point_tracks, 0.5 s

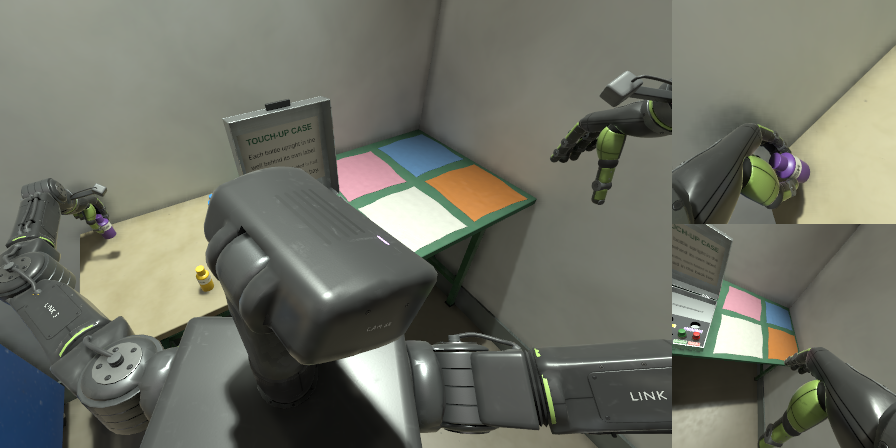R 397 -81 525, 1 73 68, 1 -68 73, 96, tips 15 -12 123, 21 106 124, 4 106 125, -13 107 122, -28 104 102. L -706 4 961, 1 73 68, 35 63 -69, 29, tips 16 -26 124, 24 -71 125, 6 -69 125, -10 -42 56, -22 -42 51. Base. Camera 1497, -1 -73 -68
0: (620.5, 101.0, 0.443)
1: (597.7, 195.3, 0.482)
2: (558.7, 155.1, 0.567)
3: (0.015, -0.012, 0.123)
4: (0.021, 0.106, 0.124)
5: (0.004, 0.106, 0.125)
6: (-0.013, 0.107, 0.122)
7: (-0.028, 0.104, 0.102)
10: (78.1, 192.4, 0.880)
11: (98.9, 229.6, 0.944)
12: (101.5, 219.2, 0.978)
13: (0.016, -0.026, 0.124)
14: (0.024, -0.071, 0.125)
15: (0.006, -0.069, 0.125)
16: (-0.010, -0.042, 0.056)
17: (-0.022, -0.042, 0.051)
base: (0.000, 0.000, 0.000)

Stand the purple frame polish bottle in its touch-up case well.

0: (620.2, 100.9, 0.444)
1: (597.5, 195.2, 0.482)
2: (558.5, 155.0, 0.568)
10: (73.0, 185.1, 0.863)
11: (95.0, 221.8, 0.933)
12: (97.0, 214.7, 0.956)
13: (0.017, -0.035, 0.122)
14: (0.023, -0.066, 0.125)
15: (0.006, -0.065, 0.124)
16: (-0.010, -0.043, 0.056)
17: (-0.021, -0.042, 0.050)
